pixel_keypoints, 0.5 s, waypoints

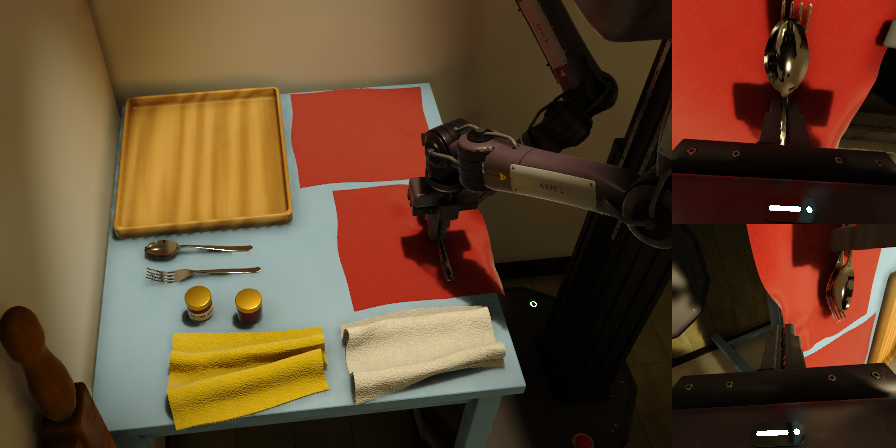R 263 -55 1399, -64 56 52, -76 -36 -54, 2. L 179 13 1331, -1 66 75, 99 -11 10, 6. Base. Camera 1039, 0 -66 -75

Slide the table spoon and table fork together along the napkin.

R689396500644459501634450499 L613444507612513506599514507 B500500500
